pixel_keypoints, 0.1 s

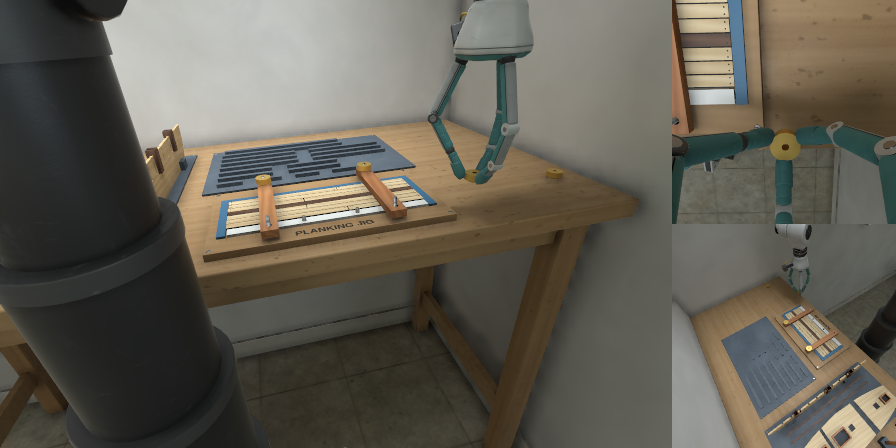R 193 -73 479, 6 87 48, 95 10 -30, 19, tips 0 -15 199, 14 9 199, -14 8 199. Base. Camera 1070, -6 -87 -49

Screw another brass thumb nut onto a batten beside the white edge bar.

R633282495614423480630419511t500510497i485491494m515491494 B500500500
